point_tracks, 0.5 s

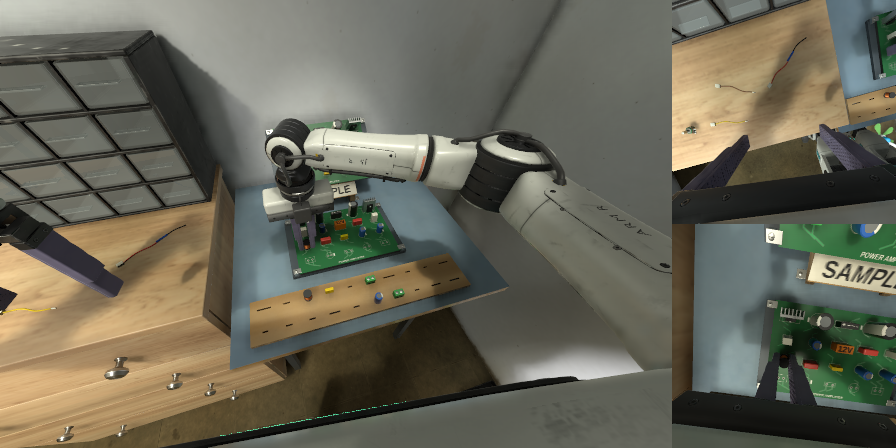R -72 45 545, 0 65 76, 96 -20 17, 16. L -383 93 306, 0 66 75, 99 -10 9, 128. Base. Head -8 49. Camera 1328, 0 -66 -75
0: (299.6, 206.7, 0.454)
1: (298.1, 243.3, 0.541)
2: (312.8, 240.1, 0.548)
10: (-63.6, 238.1, 0.215)
11: (113.0, 284.4, 0.312)
12: (-6.9, 298.5, 0.299)
base: (0.000, 0.000, 0.000)
head: (-0.140, 0.854)

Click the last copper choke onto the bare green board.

0: (299.0, 205.3, 0.451)
1: (295.4, 242.9, 0.537)
2: (314.6, 238.7, 0.545)
10: (-64.3, 238.7, 0.215)
11: (112.7, 284.9, 0.312)
12: (-7.3, 299.0, 0.299)
